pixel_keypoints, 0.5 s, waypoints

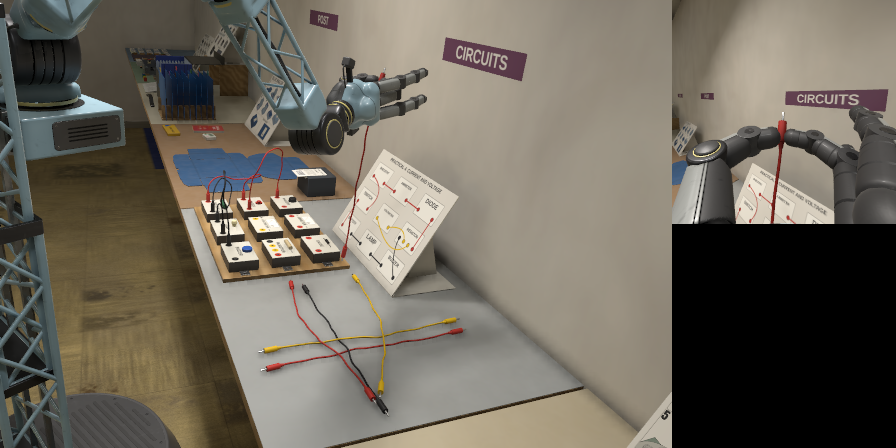R 102 -322 1250, 50 -54 68, 86 27 -43, 4, tips 0 -17 159, 30 94 177, 0 10 161, -30 94 176. Base. Camera 712, 8 -92 -39

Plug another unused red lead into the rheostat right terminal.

R508284540530255535536257538t500509494i500499500m500488492r500499500 B500500500
